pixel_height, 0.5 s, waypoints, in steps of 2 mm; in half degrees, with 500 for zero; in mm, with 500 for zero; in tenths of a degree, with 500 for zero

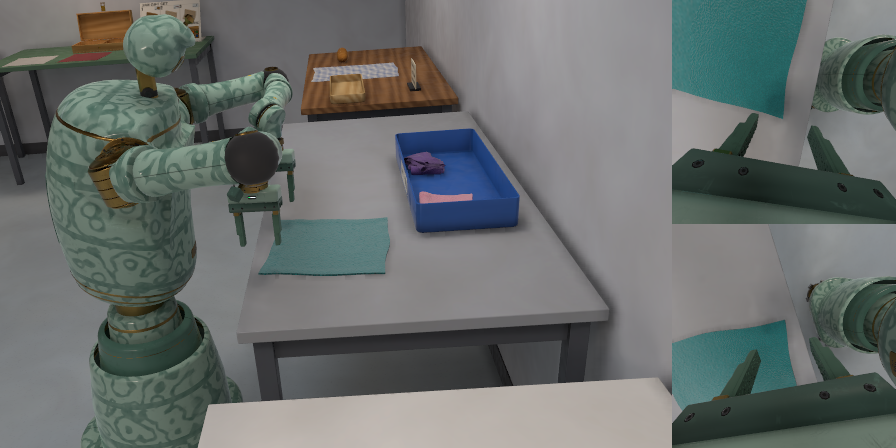R -214 637 1284, 1 99 -11, -100 2 10, 69. L -198 637 1523, 1 99 -11, -100 2 8, 69. Base. Camera 1510, -3 43 90, 100 7 0

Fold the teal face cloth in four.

R262253420500501500492 L278209420500501500494
